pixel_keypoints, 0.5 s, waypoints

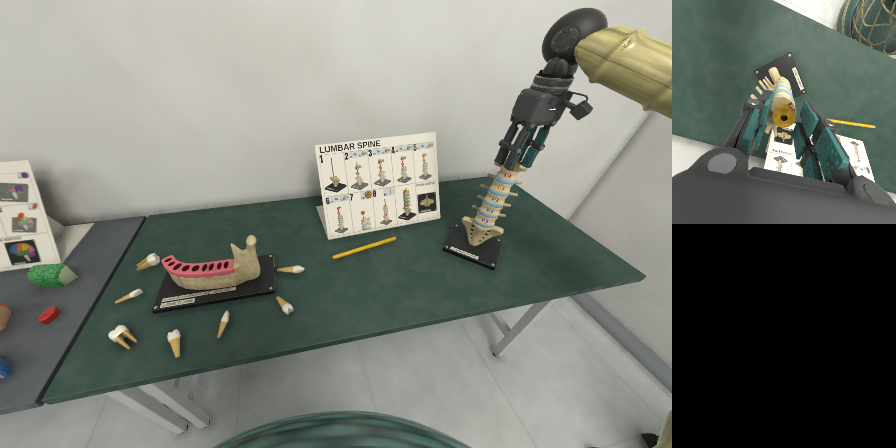R 430 -159 606, 0 77 64, -96 17 -20, 38. Base. Head -6 40. Camera 581, 0 -76 -65

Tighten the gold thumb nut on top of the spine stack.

R702320500679399494673401506 B500500500
